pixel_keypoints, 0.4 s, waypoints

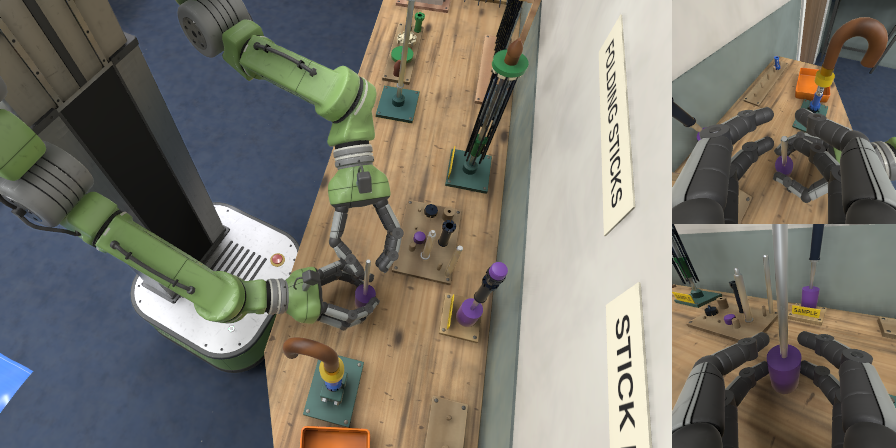R 54 127 830, 95 2 32, 15 85 -50, 29, tips 18 -23 147, 18 22 147, -18 23 147, -18 -23 147. L 51 60 705, 15 99 6, -99 15 -3, 22, tips 18 19 147, 18 -19 147, -18 -19 147, -18 19 147. Base. Camera 832, -2 -50 -87

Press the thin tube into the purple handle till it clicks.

R464605501526582503531623500t500500500i500500500m500492498r500508498 L522425474520547465547541466t500500500i500500500m500500500r500500500
